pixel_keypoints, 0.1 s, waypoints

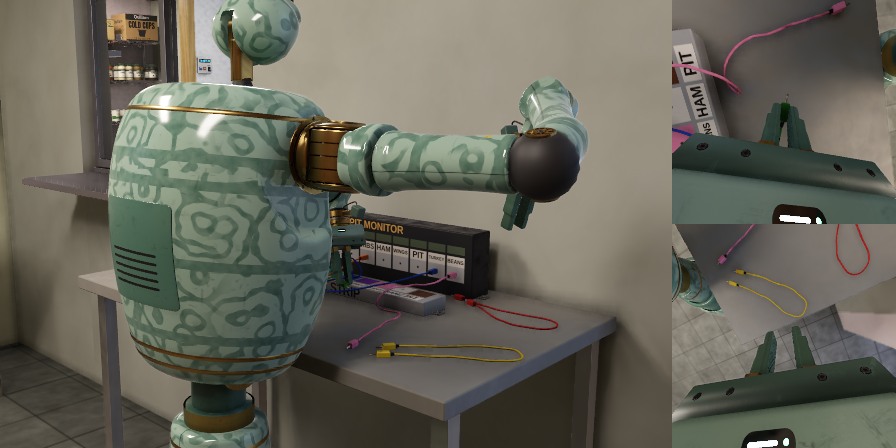R 310 -5 1312, -17 90 41, 83 -9 55, 23. L 18 123 1665, 13 96 -25, -92 2 -38, 11. Base. Camera 1311, 0 -98 -18

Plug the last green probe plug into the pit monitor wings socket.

R695399500667496500685493500 L504474503510552512516551512 B500499500
